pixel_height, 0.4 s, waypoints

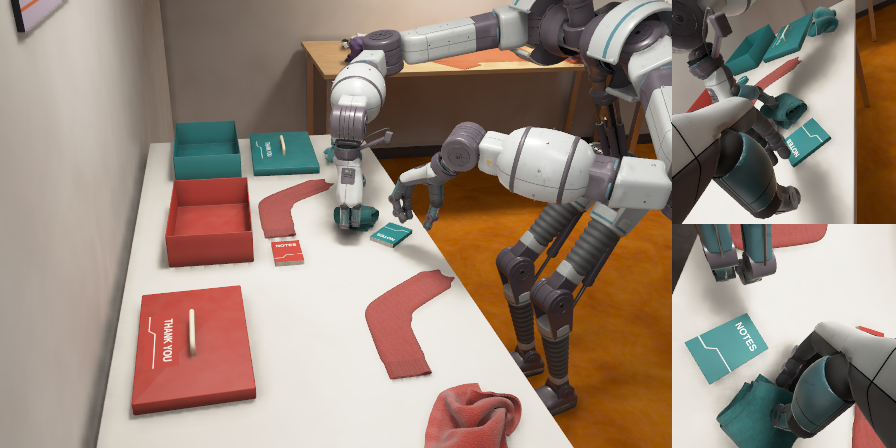R 61 742 1455, 7 87 49, -14 49 -86, 25, tips 21 35 153, 30 81 155, 6 81 154. L 209 686 1330, -1 100 0, 72 1 -69, 41, tips 21 -28 154, 30 -88 155, 6 -89 155. Base. Camera 789, 1 47 88, 100 -2 0

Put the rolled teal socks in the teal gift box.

R353214047487500502508t500497500i500504500m500504500 L416217102500500500501t500500500i500501500m500500500
